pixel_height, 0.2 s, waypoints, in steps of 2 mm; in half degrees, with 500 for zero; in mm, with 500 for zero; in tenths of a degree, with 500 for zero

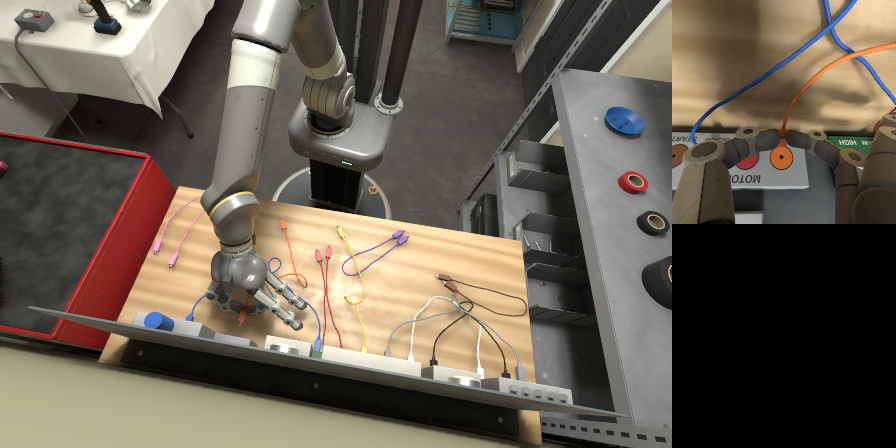R -180 766 168, -3 87 -49, 99 -4 -13, 6, tips 0 -17 156, 30 124 158, 0 12 159, -30 127 155. Base. Camera 1666, 3 89 46, 100 -3 0

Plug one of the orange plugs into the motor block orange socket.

R243313454500500501494t500518489i500503497m500468476r500500500 B500500500
